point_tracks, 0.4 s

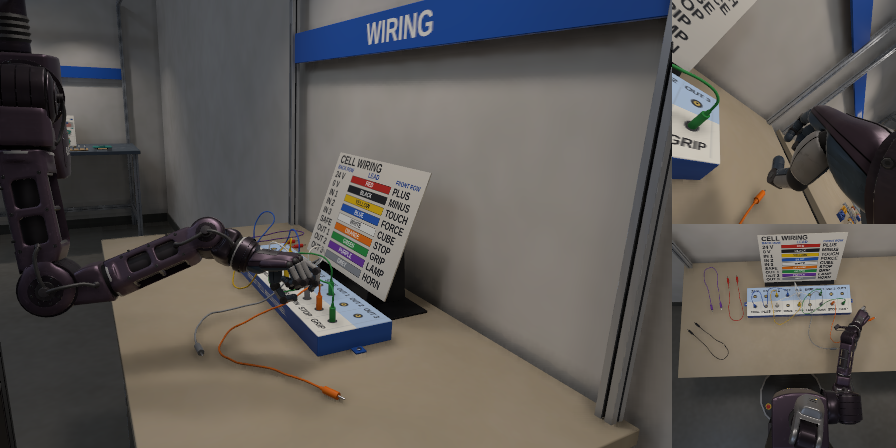R -56 131 875, 49 87 3, 86 -48 -17, 13, tips 15 21 91, 14 58 91, 5 36 62, -8 33 56, -18 33 50. Base. Camera 481, 3 -97 -25
0: (271.0, 237.9, 0.871)
1: (296.0, 300.5, 0.877)
2: (311.7, 292.2, 0.872)
3: (0.015, 0.021, 0.091)
4: (0.014, 0.058, 0.091)
5: (0.005, 0.036, 0.062)
6: (-0.008, 0.033, 0.056)
7: (-0.018, 0.033, 0.050)
base: (0.000, 0.000, 0.000)

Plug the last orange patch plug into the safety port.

0: (282.5, 245.1, 0.829)
1: (308.0, 309.3, 0.846)
2: (321.1, 305.3, 0.825)
6: (-0.008, 0.033, 0.055)
7: (-0.018, 0.032, 0.050)
